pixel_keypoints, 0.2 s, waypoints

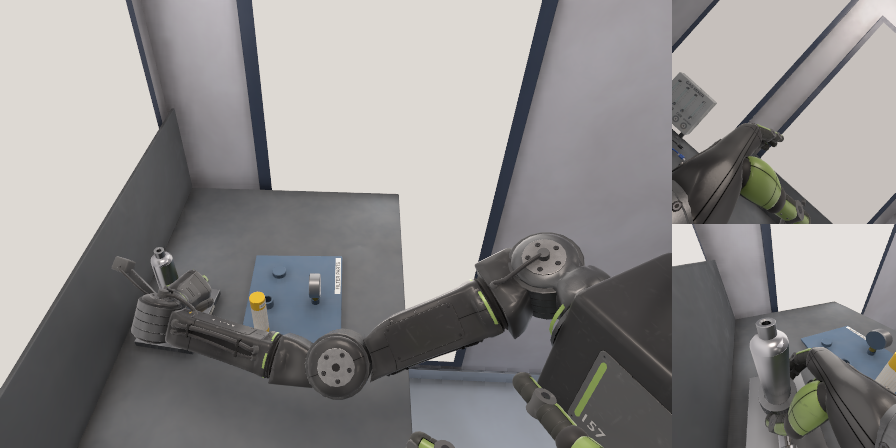R -316 143 1023, -48 33 81, 62 -53 58, 54, tips 15 12 125, 24 81 126, 6 80 125, -11 43 56, -22 42 51. L 102 138 371, -59 -51 63, 79 -20 58, 96, tips 15 12 123, 21 -106 124, 4 -106 125, -13 -107 122, -28 -104 102. Base. Camera 851, 0 -76 -65

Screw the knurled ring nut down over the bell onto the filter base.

R359578509325627496352586505t500498500i500502500m500502500r500500500l500500500 L801921500688741500586841500 B500500500
